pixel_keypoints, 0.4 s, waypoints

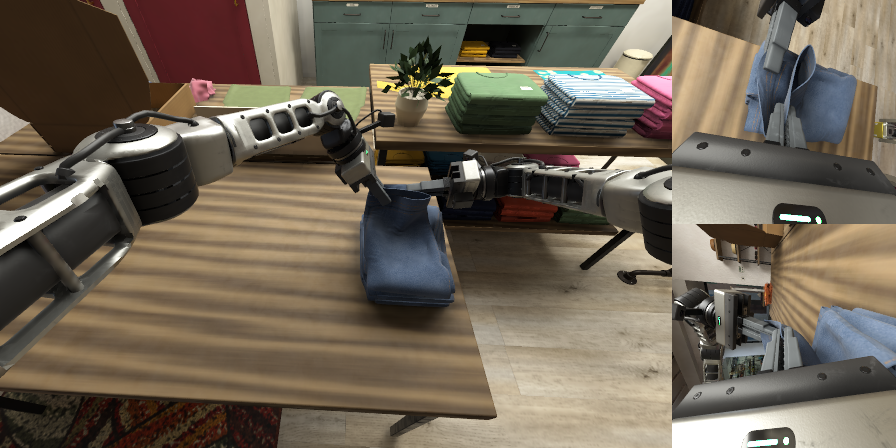R 165 -72 593, -97 7 23, 24 38 89, 4. L 100 -56 573, 59 63 51, -5 66 -75, 4. Base. Head 0 49. Camera 1342, 0 -66 -75

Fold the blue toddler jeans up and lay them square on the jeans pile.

R635441502575445501576455510 L515396504547464510546456501 E501500
